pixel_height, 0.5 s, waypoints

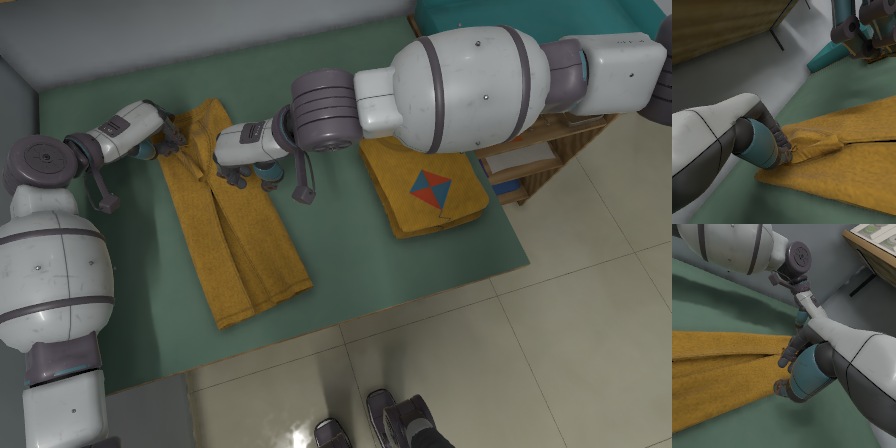R -131 610 331, -5 100 6, -97 -6 25, 24, tips 21 36 154, 30 80 155, 5 80 155. L -312 674 451, 18 92 36, -48 40 -78, 0, tips 22 -48 154, 27 -66 156, 6 -58 154. Base. Camera 721, 2 93 38, 100 -2 0

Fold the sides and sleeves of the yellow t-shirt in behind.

R228171100501473504501t500500500i500500500m500500500 L173141047t502471488i502523490m500507495 B500500499
